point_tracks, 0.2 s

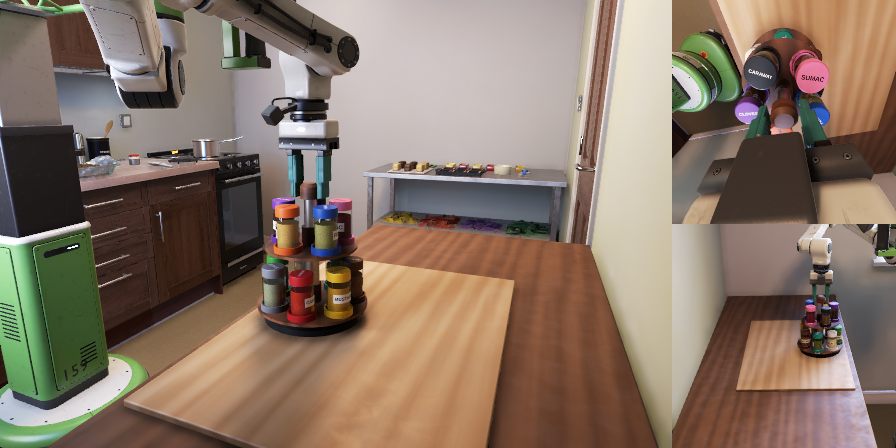R -46 -60 804, 1 97 24, 90 10 -43, 43. Base. Camera 386, -1 -97 -24
0: (307.6, 120.5, 0.776)
1: (294.1, 188.1, 0.818)
2: (324.5, 190.5, 0.791)
base: (0.000, 0.000, 0.000)

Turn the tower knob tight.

0: (307.7, 120.8, 0.776)
1: (291.8, 189.4, 0.807)
2: (326.5, 189.7, 0.802)
